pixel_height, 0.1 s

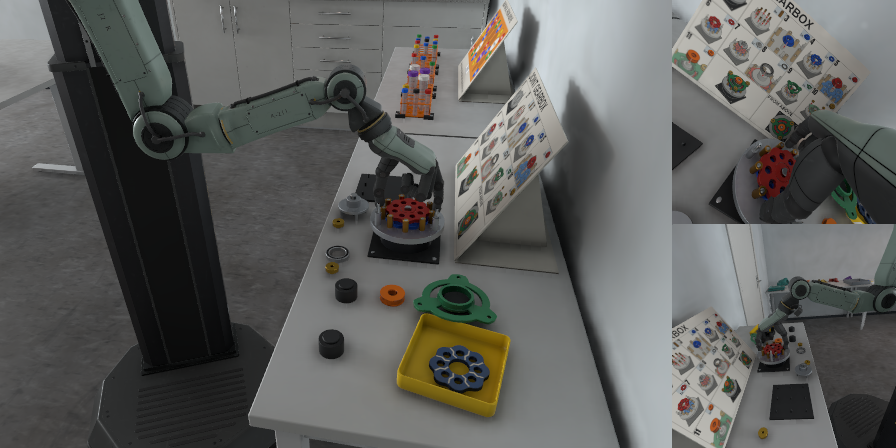R 136 514 873, -1 100 0, 98 1 -19, 64, tips 19 0 148, 20 113 150, 8 54 82, -14 51 72. Base. Camera 603, -1 54 84, 100 2 0

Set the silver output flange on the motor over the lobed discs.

R408192110500500499499t500500500i500499500m500499506r500498505 B500500500
